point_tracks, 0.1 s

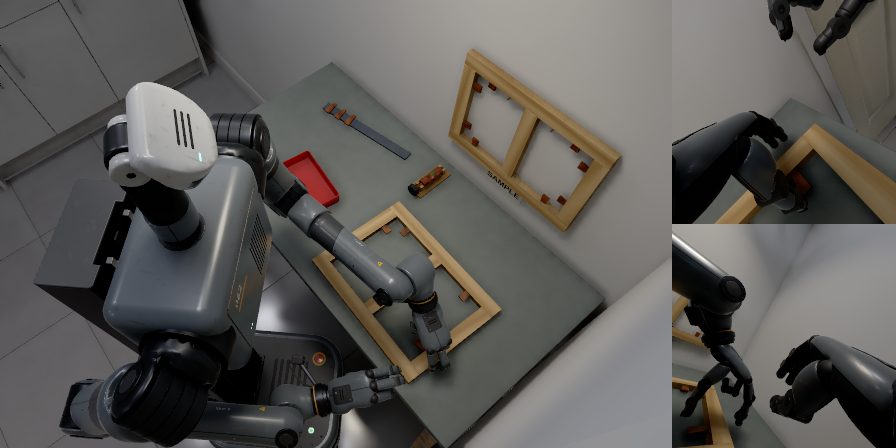R 112 319 1048, 80 3 60, 57 -36 -74, 25, tips 17 26 123, 25 67 124, 6 68 124, -13 40 67. L 211 291 1181, 7 52 85, -43 -75 50, 79, tips 17 1 124, 28 -94 125, 6 -94 125, -13 -40 66. Base. Camera 1226, -5 -49 -87
0: (343.5, 385.4, 0.976)
1: (381.8, 377.0, 1.065)
2: (395.9, 374.2, 1.031)
3: (0.017, 0.026, 0.123)
4: (0.025, 0.067, 0.124)
5: (0.006, 0.068, 0.124)
6: (-0.013, 0.040, 0.067)
10: (429.0, 329.0, 1.079)
11: (414.0, 328.5, 1.205)
12: (435.7, 365.3, 1.156)
13: (0.017, 0.001, 0.124)
14: (0.028, -0.094, 0.125)
15: (0.006, -0.094, 0.125)
16: (-0.013, -0.040, 0.066)
base: (0.000, 0.000, 0.000)

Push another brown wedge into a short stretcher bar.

0: (343.5, 385.3, 0.976)
1: (381.9, 377.0, 1.065)
2: (395.9, 374.1, 1.031)
3: (0.016, 0.025, 0.123)
4: (0.025, 0.068, 0.124)
10: (429.2, 329.7, 1.078)
11: (412.1, 330.9, 1.203)
12: (438.8, 364.5, 1.156)
